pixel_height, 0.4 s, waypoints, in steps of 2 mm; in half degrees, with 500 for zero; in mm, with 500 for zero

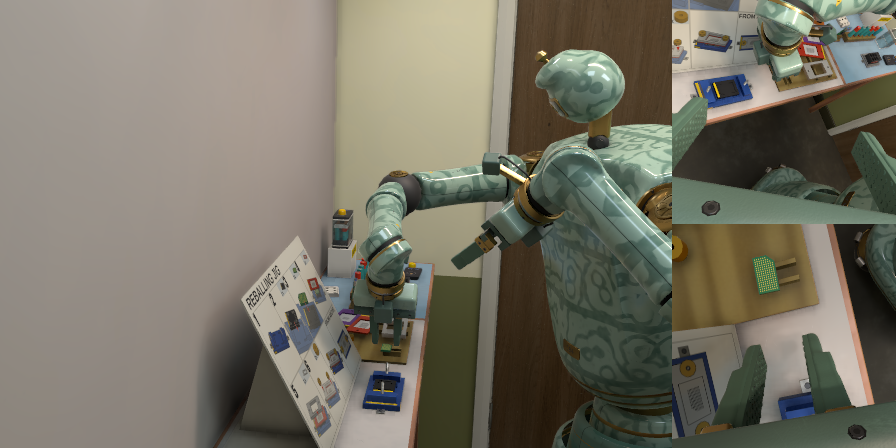R 103 526 1360, 6 92 40, 98 1 -18, 29. L 229 281 1136, -40 60 69, 66 -34 68, 110. Camera 1307, 0 22 98, 100 -2 0

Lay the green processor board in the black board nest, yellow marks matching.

R386328385499502499500 L482240513500500500500
